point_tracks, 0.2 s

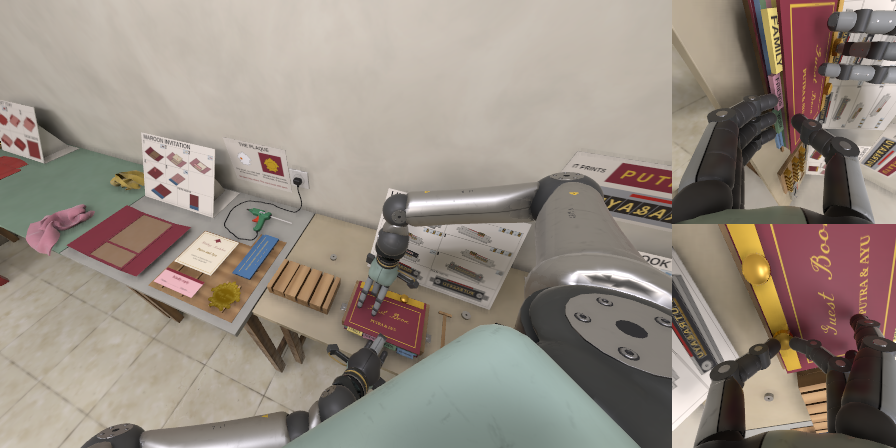R 138 199 738, 0 69 72, -57 60 -56, 9, tips 0 -13 142, 23 79 144, 0 14 145, -23 83 143. L 116 328 641, 49 -7 87, 36 -89 -27, 16, tips 0 18 144, 23 -16 147, 0 -16 147, -23 -16 146. Base. Head -26 46. Camera 757, 0 -69 -72
0: (384.8, 265.1, 0.651)
1: (381.2, 283.2, 0.746)
2: (376.9, 290.1, 0.730)
3: (0.000, -0.013, 0.142)
4: (0.023, 0.079, 0.144)
5: (0.000, 0.014, 0.145)
6: (-0.023, 0.083, 0.143)
10: (360.5, 371.5, 0.536)
11: (380.7, 339.2, 0.636)
12: (375.3, 349.3, 0.646)
13: (0.000, 0.018, 0.144)
14: (0.023, -0.016, 0.147)
15: (0.000, -0.016, 0.147)
16: (-0.023, -0.016, 0.146)
base: (0.000, 0.000, 0.000)
head: (-0.453, 0.807)

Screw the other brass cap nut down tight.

0: (384.7, 265.4, 0.655)
1: (382.4, 285.1, 0.746)
2: (375.6, 288.7, 0.738)
3: (0.000, -0.015, 0.143)
4: (0.023, 0.078, 0.145)
5: (0.000, 0.009, 0.144)
6: (-0.023, 0.080, 0.145)
10: (360.6, 371.0, 0.537)
11: (380.8, 338.7, 0.636)
12: (375.3, 348.9, 0.646)
13: (0.000, 0.019, 0.144)
14: (0.023, -0.009, 0.145)
15: (0.000, -0.017, 0.146)
head: (-0.452, 0.808)
